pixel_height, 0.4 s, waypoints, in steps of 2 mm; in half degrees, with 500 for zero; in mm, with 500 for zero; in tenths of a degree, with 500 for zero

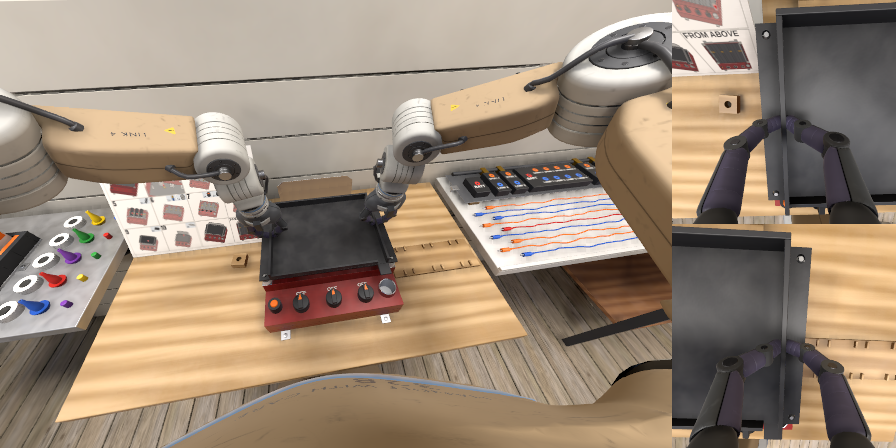R 109 473 398, -4 97 25, 99 0 16, 0, tips 0 -8 144, 0 7 145. L -172 474 355, -3 97 25, 99 -1 15, 0, tips 0 7 145, 0 -8 146. Base. Camera 1455, 0 77 63, 100 0 0

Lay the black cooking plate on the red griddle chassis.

R374222487500500500500t500536472i500450450 L271235487500500500500t500463470i500552448 B500500500
